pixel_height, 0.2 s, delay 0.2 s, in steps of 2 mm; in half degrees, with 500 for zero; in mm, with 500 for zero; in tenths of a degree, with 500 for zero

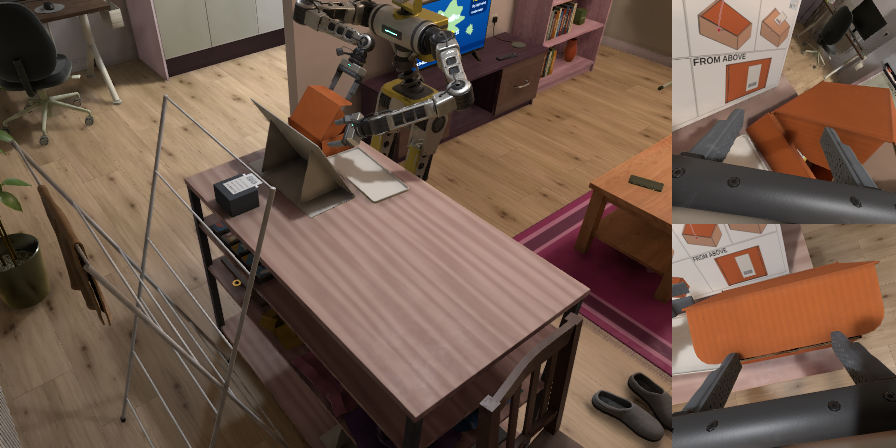R 5 1011 2061, -48 81 -34, -58 0 81, 100. L -17 1071 1846, -75 44 50, 28 -47 84, 85. Base. Camera 2058, -1 63 78, 100 1 0

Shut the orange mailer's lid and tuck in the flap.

R339091523500500500500 L323133491544529473500 B500500500
